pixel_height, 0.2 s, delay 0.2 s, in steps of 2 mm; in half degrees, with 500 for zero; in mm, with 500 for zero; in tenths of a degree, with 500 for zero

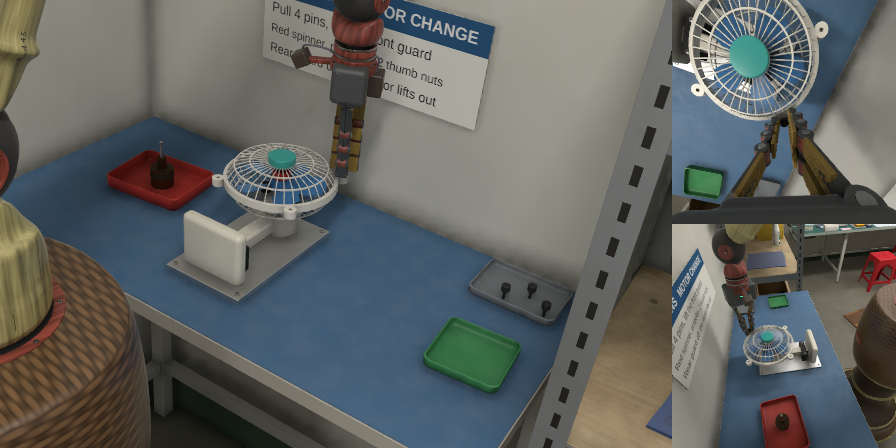R 69 633 1164, 0 100 4, 18 -4 98, 14. Base. Camera 1565, 5 54 84, 100 -9 0

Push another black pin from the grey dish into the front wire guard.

R343158470500500500509 B500500500
